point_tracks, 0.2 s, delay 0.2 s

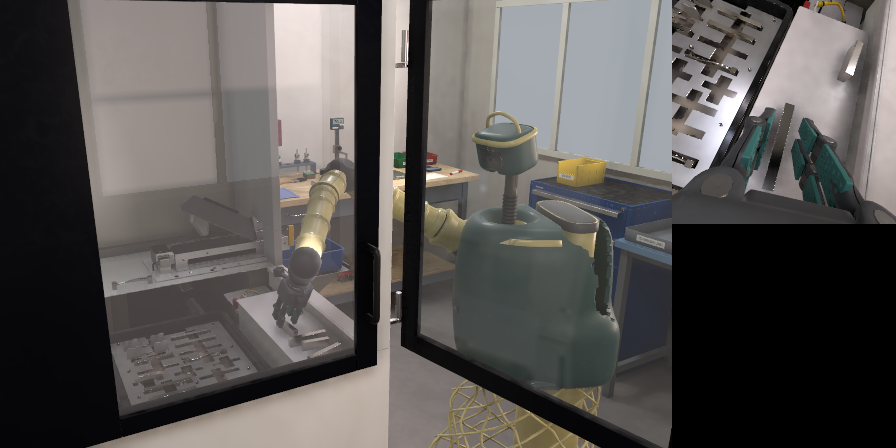R -146 265 1774, -28 70 65, 84 -16 53, 33. Base. Camera 961, -1 -96 -29
0: (294.3, 288.4, 1.695)
1: (276.4, 316.9, 1.760)
2: (292.6, 312.6, 1.788)
base: (0.000, 0.000, 0.000)

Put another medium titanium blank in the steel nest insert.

0: (294.3, 292.9, 1.700)
1: (276.3, 321.2, 1.764)
2: (292.5, 316.9, 1.792)
